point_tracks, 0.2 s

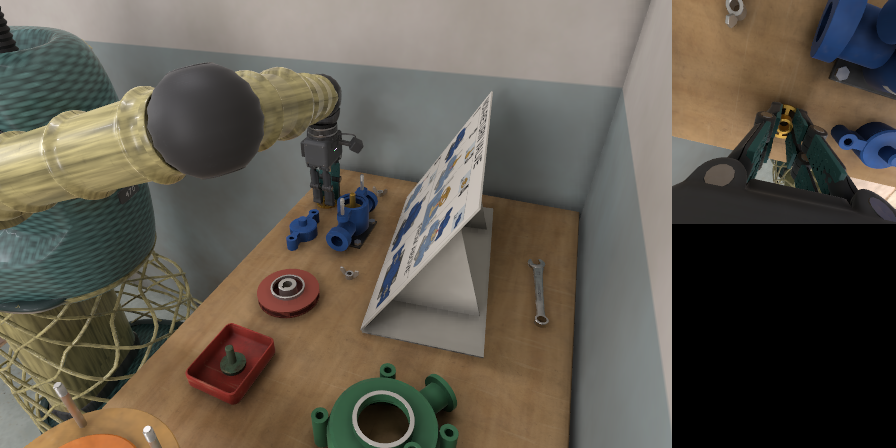R -21 -70 1044, 4 82 58, -43 54 -73, 17. Camera 569, -4 -82 -58
0: (322.6, 145.3, 0.975)
1: (329.2, 189.0, 1.058)
2: (322.1, 196.9, 1.031)

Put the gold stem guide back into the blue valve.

0: (322.2, 137.3, 0.964)
1: (327.3, 183.7, 1.041)
2: (323.4, 188.0, 1.026)
